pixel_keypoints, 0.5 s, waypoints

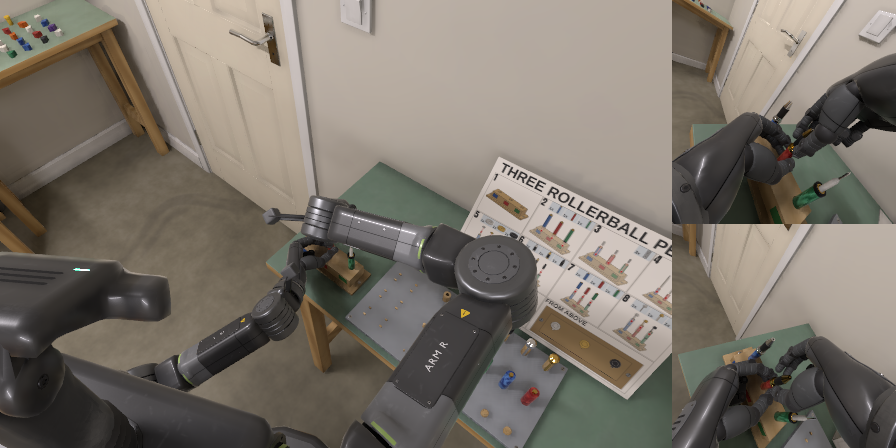R -12 27 958, 5 61 79, 12 -79 60, 20, tips 15 29 124, 24 64 125, 6 64 125, -10 40 66, -22 39 59. L -14 52 986, 81 -25 54, 55 65 -53, 8, tips 15 -35 124, 25 -57 125, 6 -59 125, -10 -40 58, -21 -40 53. Base. Camera 868, -5 -61 -79

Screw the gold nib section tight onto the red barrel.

R489465497493524503494512493t500505500i500489500m500490500r500500500l500500499 L447556500495537502491529498t503473488i496514494m499513493r500499499l500499499 B500500500
